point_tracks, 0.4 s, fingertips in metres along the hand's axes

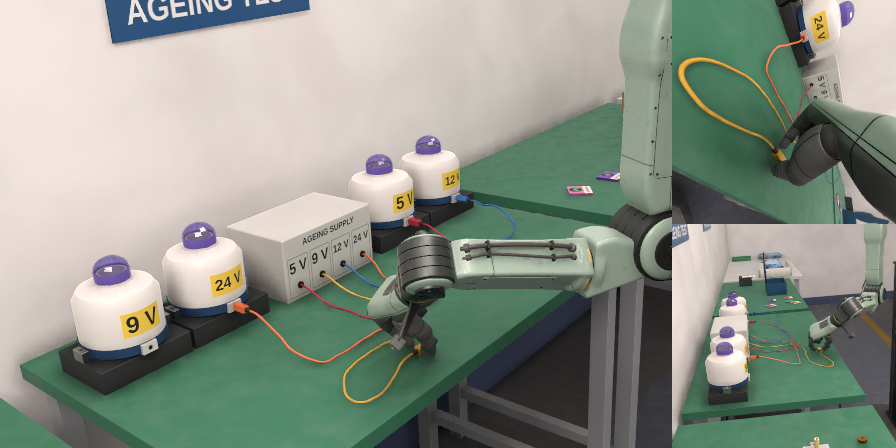R 132 192 1289, 46 64 61, -67 -20 71, 12, tips 20 34 149, 20 78 150, 8 52 90, -13 49 79. Base. Camera 1446, -8 -94 -34
0: (385.1, 298.8, 1.215)
1: (424.0, 345.1, 1.277)
2: (409.2, 339.1, 1.300)
3 thumb: (0.020, 0.034, 0.149)
4 index: (0.020, 0.078, 0.150)
5 middle: (0.008, 0.052, 0.090)
6 ring: (-0.013, 0.049, 0.079)
base: (0.000, 0.000, 0.000)

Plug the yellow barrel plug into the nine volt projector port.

0: (385.4, 299.8, 1.216)
1: (422.6, 345.6, 1.280)
2: (410.6, 340.7, 1.298)
3 thumb: (0.020, 0.039, 0.149)
4 index: (0.020, 0.076, 0.150)
5 middle: (0.008, 0.052, 0.089)
